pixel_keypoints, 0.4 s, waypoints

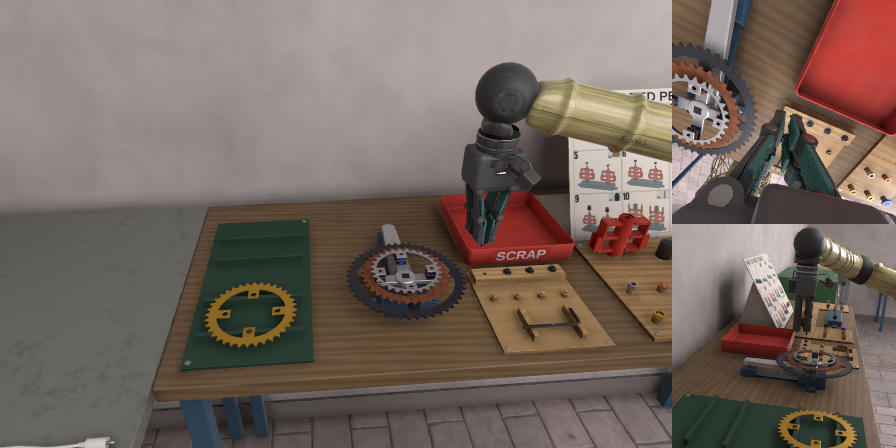R 249 6 794, 1 84 54, 98 -11 15, 8. Camera 558, -2 -84 -55

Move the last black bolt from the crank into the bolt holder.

R658446545641535543652533539
